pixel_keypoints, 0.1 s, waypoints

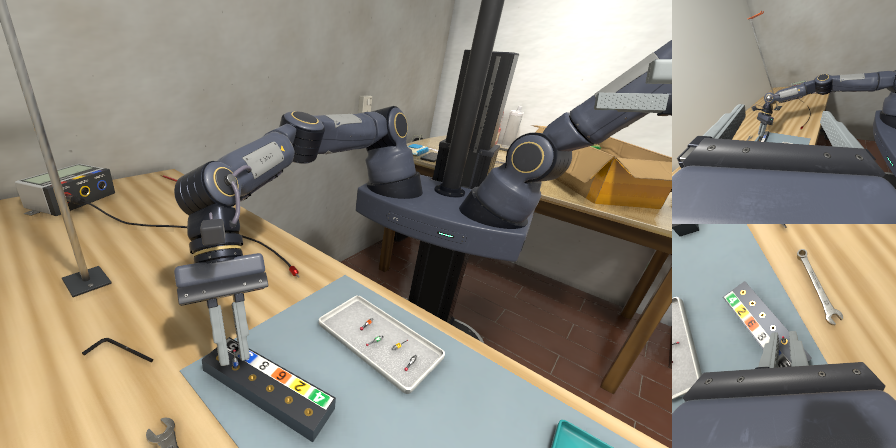R -133 167 450, 21 96 -18, -91 13 -39, 14. L 336 -154 394, -95 -13 27, 28 -10 95, 110. Camera 405, 7 -89 -45

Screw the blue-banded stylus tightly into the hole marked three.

R383555499409685498386695502 L893301500766318500829270500
